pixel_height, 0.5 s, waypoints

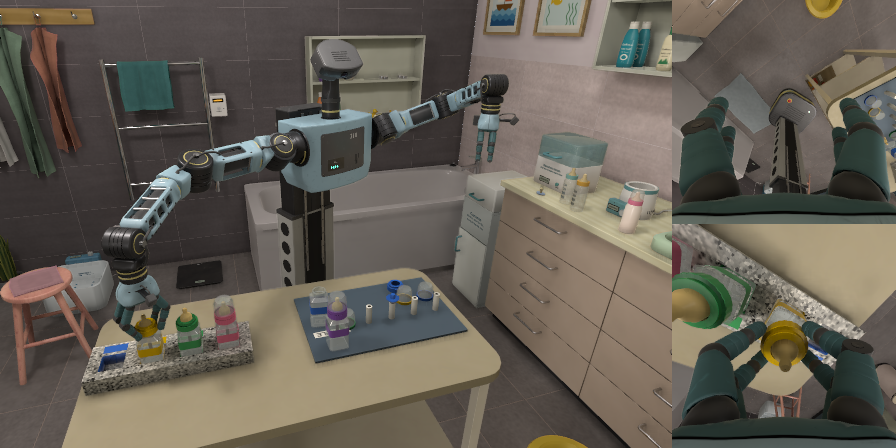R -447 631 792, 0 100 0, -70 1 -72, 36, tips 19 -26 131, 19 26 131, -19 26 131, -19 -25 131. L 503 387 1403, 0 100 0, -30 0 -95, 112, tips 19 66 131, 19 -66 131, -19 -66 131, -19 66 131. Base. Camera 757, 0 42 91, 100 0 0

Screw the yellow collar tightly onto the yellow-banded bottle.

R145326125500645501483t500510497i500486496m500485496r500512496 L483152369 B500500500
